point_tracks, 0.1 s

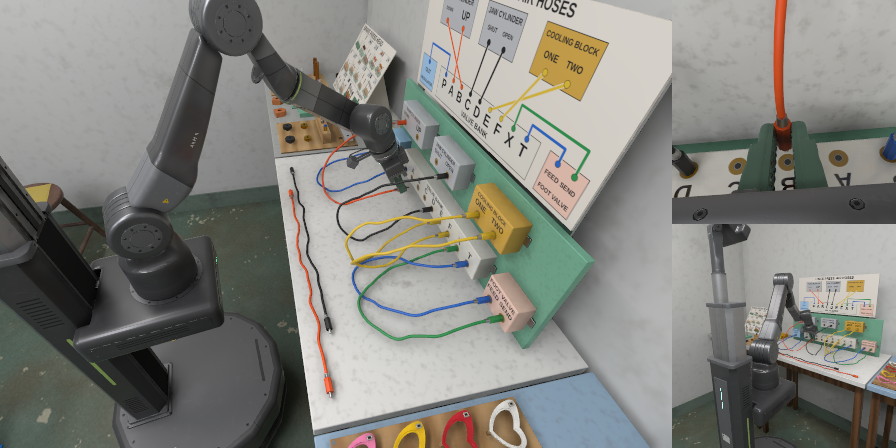R 180 -105 952, 43 60 67, -20 -67 72, 12. Base. Camera 1439, 0 -74 -68
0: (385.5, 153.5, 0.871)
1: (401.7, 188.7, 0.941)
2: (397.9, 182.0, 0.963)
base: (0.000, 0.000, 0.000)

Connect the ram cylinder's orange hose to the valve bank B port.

0: (388.1, 153.8, 0.874)
1: (403.3, 187.7, 0.948)
2: (400.8, 183.5, 0.962)
